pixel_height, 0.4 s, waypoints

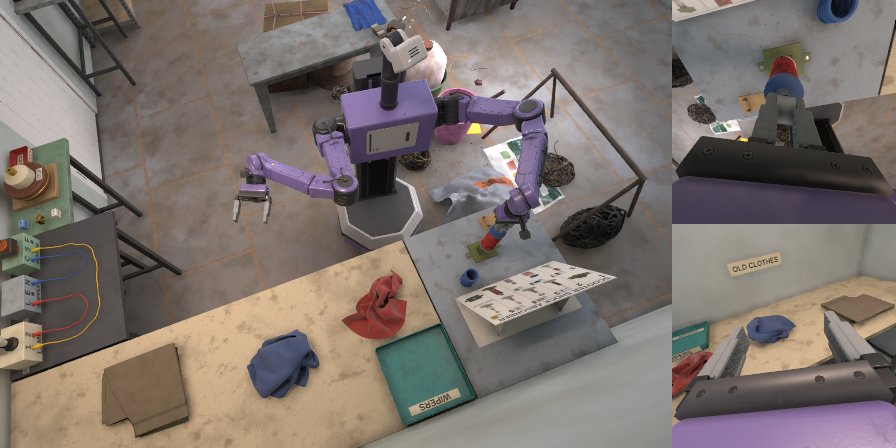R -385 1169 551, -7 10 -99, -100 -4 7, 94. L 478 1244 527, 0 100 0, -100 0 4, 20. Base. Camera 1488, -7 91 41, 100 8 0

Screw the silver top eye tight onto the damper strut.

R250218319 L501225243499616499480 B500500500
